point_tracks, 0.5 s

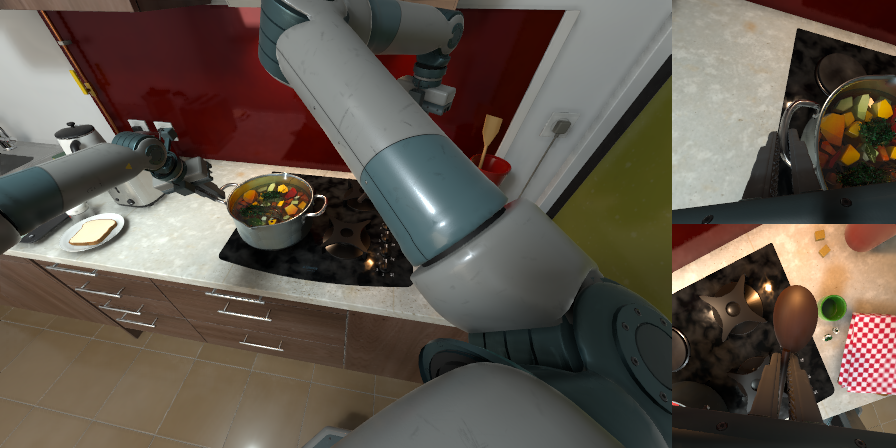R 200 -206 688, -2 68 73, 74 51 -45, 10. L -357 -86 755, 15 24 96, 96 -27 -9, 13. Camera 616, 0 -72 -70
0: (419.6, 102.9, 0.600)
1: (403.1, 145.9, 0.695)
2: (412.6, 150.0, 0.681)
10: (188.3, 178.4, 0.640)
11: (221.8, 193.0, 0.754)
12: (211.7, 196.1, 0.757)

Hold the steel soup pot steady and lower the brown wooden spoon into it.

0: (373.1, 117.6, 0.630)
1: (355.8, 161.1, 0.696)
2: (362.2, 163.9, 0.689)
10: (188.8, 178.3, 0.641)
11: (219.9, 193.5, 0.756)
12: (213.8, 195.4, 0.757)
